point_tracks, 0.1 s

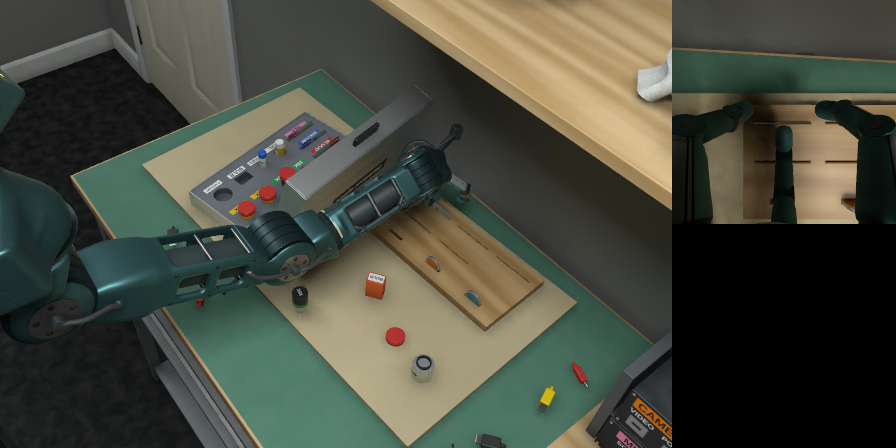R 197 -57 1357, 34 37 86, 22 86 -46, 45, tips 0 -46 152, 40 23 153, -1 1 147. Base. Camera 1900, 1 -67 -75
0: (421.4, 166.9, 1.253)
1: (431.2, 180.0, 1.371)
2: (440.7, 208.2, 1.342)
3: (0.000, -0.046, 0.152)
4: (0.040, 0.023, 0.153)
5: (-0.001, 0.001, 0.147)
base: (0.000, 0.000, 0.000)

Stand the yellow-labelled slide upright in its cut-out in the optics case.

0: (420.5, 169.5, 1.259)
1: (430.4, 182.2, 1.377)
2: (439.9, 210.5, 1.347)
5: (0.000, 0.000, 0.147)
